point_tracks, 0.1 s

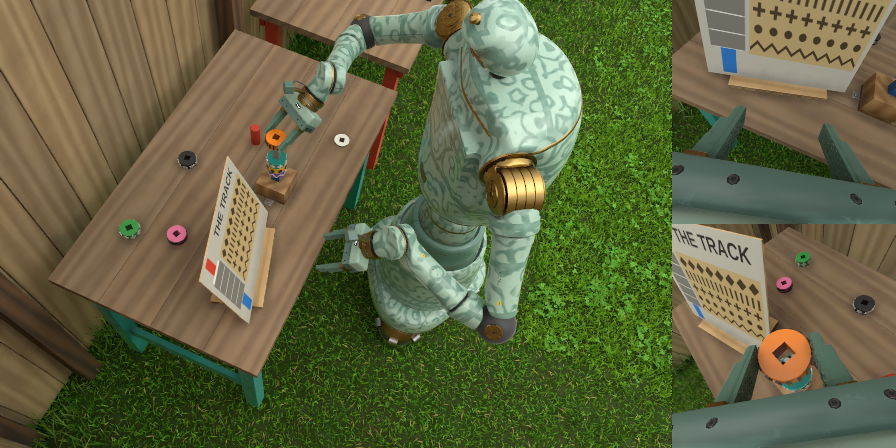R -157 -226 1475, -68 66 31, -57 -75 34, 55. L -26 71 1426, -82 14 55, 18 -86 49, 80. Base. Camera 2171, 9 -47 -88
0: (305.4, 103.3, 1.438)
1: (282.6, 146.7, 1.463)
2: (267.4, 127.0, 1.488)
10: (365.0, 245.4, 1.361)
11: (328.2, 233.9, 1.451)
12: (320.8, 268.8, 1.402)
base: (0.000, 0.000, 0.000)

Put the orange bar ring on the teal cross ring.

0: (305.4, 107.0, 1.451)
1: (281.4, 148.1, 1.478)
2: (269.1, 132.1, 1.499)
10: (365.0, 245.4, 1.361)
11: (328.1, 233.9, 1.451)
12: (320.8, 268.8, 1.402)
